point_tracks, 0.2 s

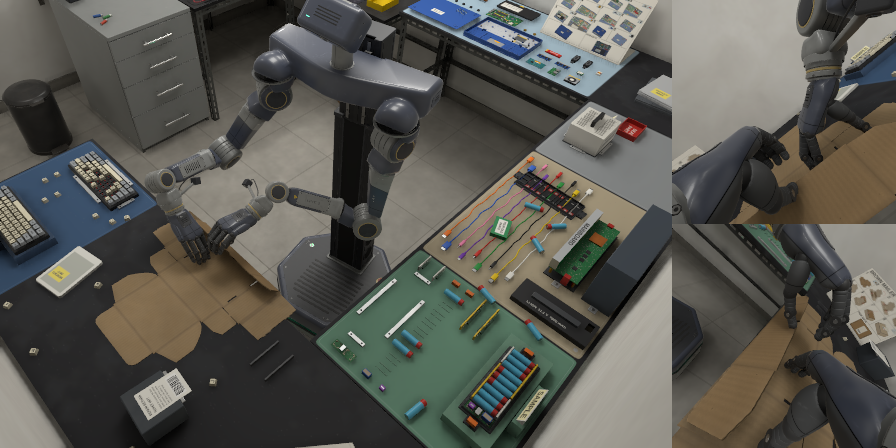R -444 70 1624, -9 68 73, 71 56 -42, 96, tips 15 -12 123, 21 106 124, 4 107 125, -13 107 122, -28 104 102. L -350 64 1553, -43 80 42, 66 -4 75, 34, tips 15 -25 124, 21 -73 125, 4 -73 125, -12 -73 122, -28 -76 109. Base. Camera 2075, 3 -66 -75
0: (189.8, 219.4, 1.536)
1: (183.2, 234.9, 1.648)
2: (205.2, 256.1, 1.599)
3: (0.015, -0.012, 0.123)
4: (0.021, 0.106, 0.124)
5: (0.004, 0.107, 0.125)
6: (-0.013, 0.107, 0.122)
7: (-0.028, 0.104, 0.102)
10: (232.7, 212.2, 1.502)
11: (226.1, 243.7, 1.573)
12: (211.4, 245.0, 1.533)
13: (0.015, -0.025, 0.124)
14: (0.021, -0.073, 0.125)
15: (0.004, -0.073, 0.125)
16: (-0.012, -0.073, 0.122)
17: (-0.028, -0.076, 0.109)
base: (0.000, 0.000, 0.000)

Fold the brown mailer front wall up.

0: (190.9, 222.0, 1.541)
1: (183.7, 235.7, 1.654)
2: (205.9, 257.7, 1.609)
5: (0.005, 0.105, 0.127)
10: (237.7, 208.2, 1.499)
11: (230.4, 239.5, 1.572)
12: (213.4, 239.4, 1.529)
13: (0.016, -0.020, 0.124)
14: (0.021, -0.075, 0.125)
15: (0.004, -0.075, 0.125)
16: (-0.012, -0.076, 0.122)
17: (-0.028, -0.077, 0.109)
